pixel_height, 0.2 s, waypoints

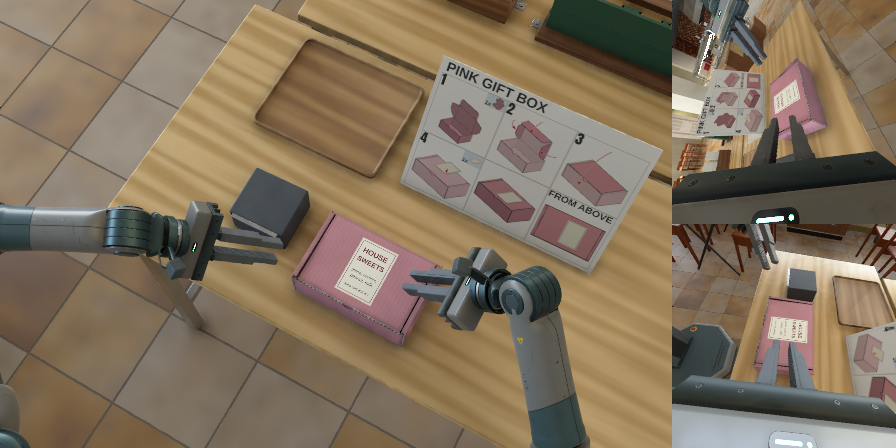R 104 1302 450, -58 74 33, 49 0 87, 16. L -147 1310 516, 85 52 7, -36 67 -65, 20. Base. Camera 1486, -2 92 40, 100 3 0

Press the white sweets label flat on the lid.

R421283191500500500500 L271250176 B500500500
